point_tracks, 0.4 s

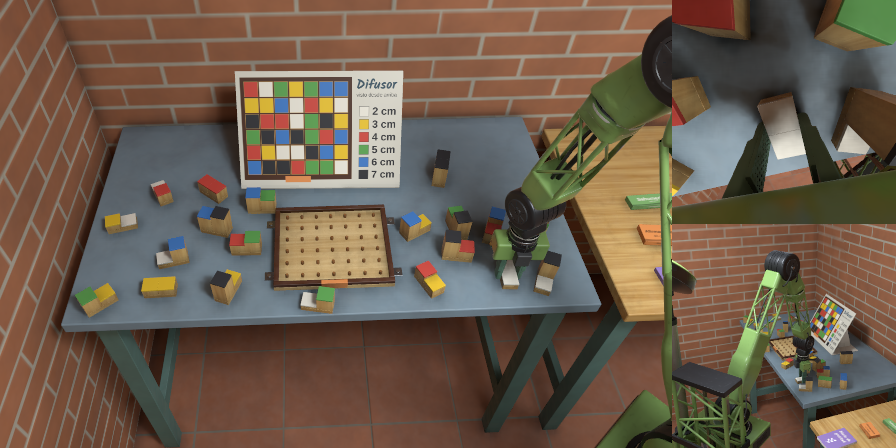R 398 120 1324, -1 66 75, 100 1 0, 35. Base. Camera 1074, 1 -66 -75
0: (518.9, 241.8, 1.234)
1: (494.3, 274.5, 1.324)
2: (517.8, 274.6, 1.324)
base: (0.000, 0.000, 0.000)

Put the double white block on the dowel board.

0: (520.4, 238.0, 1.225)
1: (503.0, 271.2, 1.315)
2: (511.7, 271.3, 1.315)
